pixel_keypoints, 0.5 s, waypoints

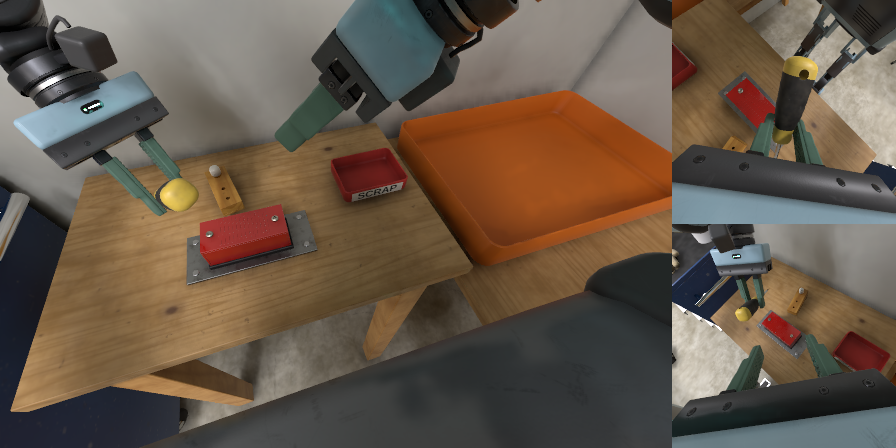R -23 -99 240, -62 23 75, 38 -75 54, 60. L -202 -34 329, 43 75 50, -62 65 -45, 27. Base. Camera 399, 0 -59 -81

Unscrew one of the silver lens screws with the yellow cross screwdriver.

R493174434379392451432316462 L271288493367428476378412446 B500500500
